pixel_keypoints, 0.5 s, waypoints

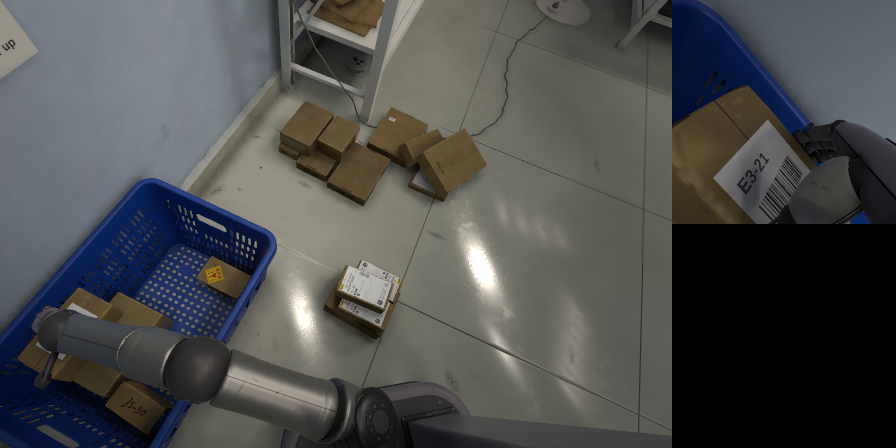R -588 238 755, -13 47 87, -91 -41 8, 81, tips 13 -15 101, 18 90 103, 4 88 106, -11 92 100. Base. Camera 1104, 10 -45 -89

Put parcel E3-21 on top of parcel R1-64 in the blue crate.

R224655607269683593236656592t498507502i499490503m500487501r500500500 B500500500
